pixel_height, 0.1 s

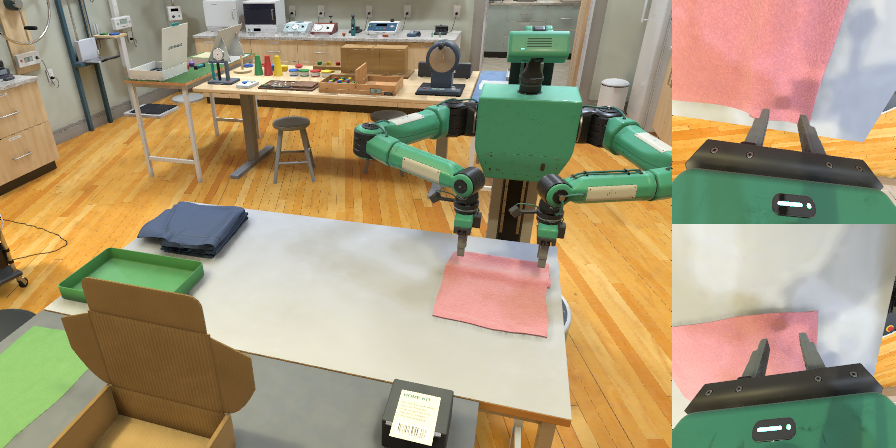R 341 795 1315, -1 100 0, 32 0 95, 44. L 549 796 1244, -1 100 -1, 32 1 95, 43. Base. Camera 854, -2 47 88, 100 3 0

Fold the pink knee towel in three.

R462244052500500500498 L540255051501500500500
